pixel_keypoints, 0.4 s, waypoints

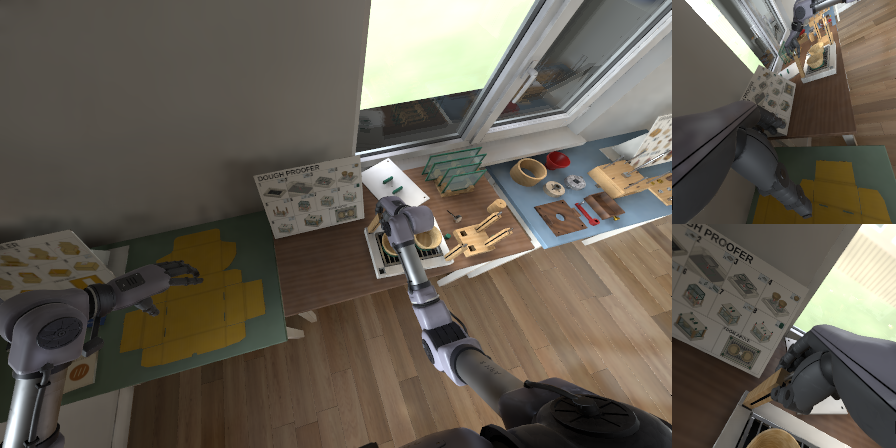R 167 -29 848, -15 39 91, -19 -91 36, 17, tips 14 29 124, 22 60 125, 5 60 125, -12 43 55, -28 40 51. L -406 179 569, 0 45 89, -68 65 -33, 96, tips 15 12 123, 26 -105 124, 5 -106 125, -16 -106 122, -40 -102 103. Base. Head -17 63. Camera 1802, 0 -45 -89

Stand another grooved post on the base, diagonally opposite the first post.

R554464505543492506542484501t508544477i498475489m500480488r500499501l500500500 L304588500t500500500i500500500m500500500 B500500500 E501500
